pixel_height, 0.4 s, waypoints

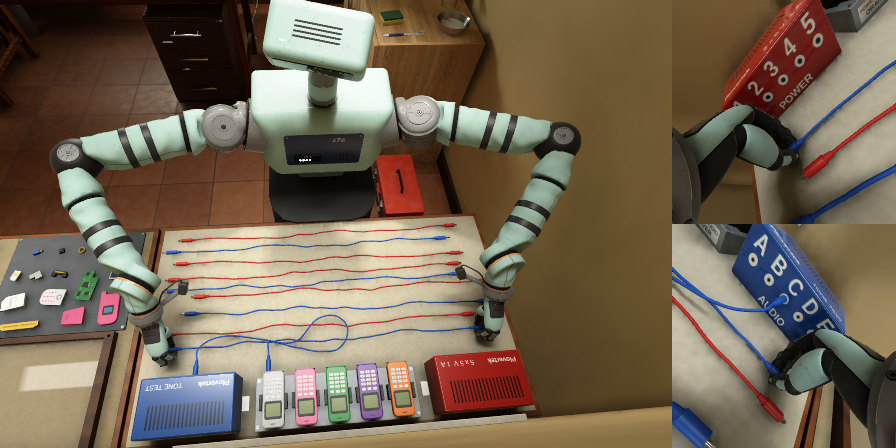R -350 880 174, 0 100 0, 17 0 -99, 6, tips 13 29 104, 20 48 105, 6 47 105. L 387 880 234, 0 100 0, -10 0 100, 6, tips 13 -29 104, 20 -47 105, 5 -48 105. Base. Camera 892, 3 86 51, 100 -4 0

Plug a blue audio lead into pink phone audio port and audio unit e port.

R169348022500500500494t501516494i499492497m499492497 L480325024500500500494t501485494i498509497m499507497 B500500500
